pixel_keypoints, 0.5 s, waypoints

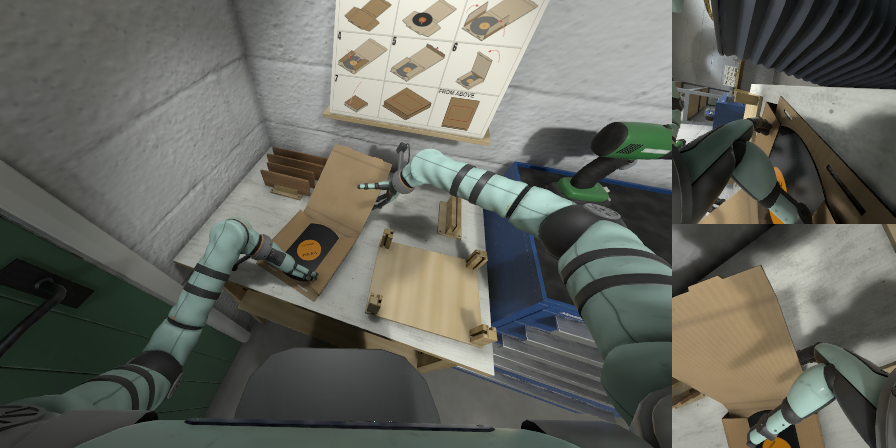R 89 -84 677, -92 12 36, 38 44 82, 81, tips 13 -11 103, 17 82 106, 4 89 106. L -116 119 642, 24 24 94, -85 -41 33, 81, tips 11 31 88, 15 -112 88, 4 -111 91. Base. Head 1 49. Camera 593, 0 -60 -80

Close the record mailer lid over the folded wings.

R567433372516448378529461403t500501501i500499500m500500500 L438557508445549506473575506t505499501i509505504m500501499 B500500500
